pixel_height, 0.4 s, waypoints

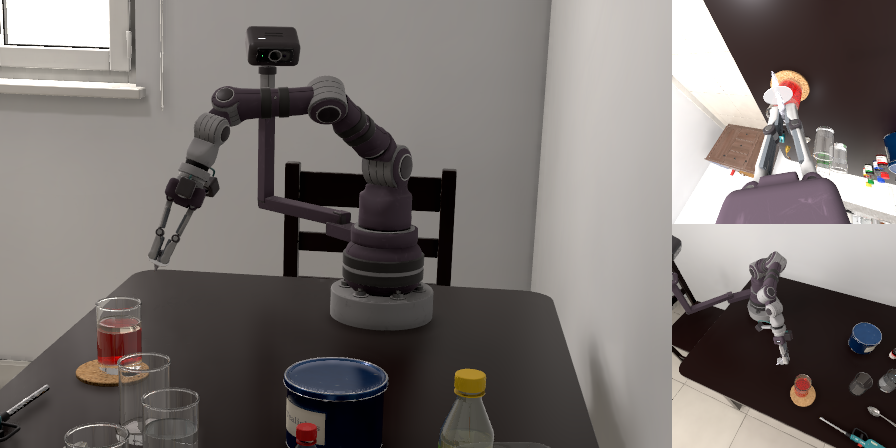R -238 371 1452, -34 89 -29, 94 35 -3, 4. Camera 526, 1 22 98, 100 -3 0

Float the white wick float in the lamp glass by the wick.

R128256160461557481496
